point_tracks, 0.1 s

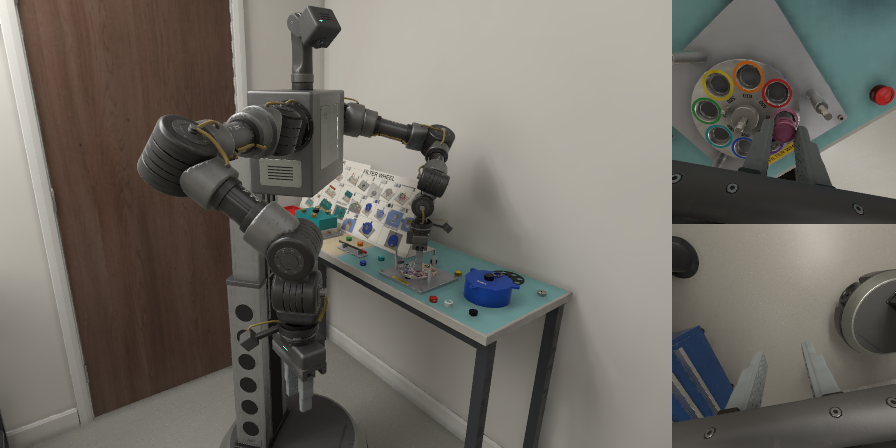R -66 307 792, -2 95 31, -55 -27 79, 39. L 274 137 1467, -1 95 30, -22 29 -93, 24. Base. Camera 639, 1 -95 -30
0: (297.2, 336.1, 0.755)
1: (306.0, 404.3, 0.769)
2: (290.1, 385.4, 0.815)
10: (420.2, 229.9, 1.431)
11: (417.4, 266.8, 1.446)
12: (418.0, 261.9, 1.487)
base: (0.000, 0.000, 0.000)

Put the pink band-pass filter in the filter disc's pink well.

0: (297.3, 336.3, 0.755)
1: (306.1, 404.4, 0.769)
2: (290.2, 385.6, 0.815)
10: (420.1, 232.7, 1.433)
11: (417.3, 268.9, 1.454)
12: (417.8, 265.0, 1.485)
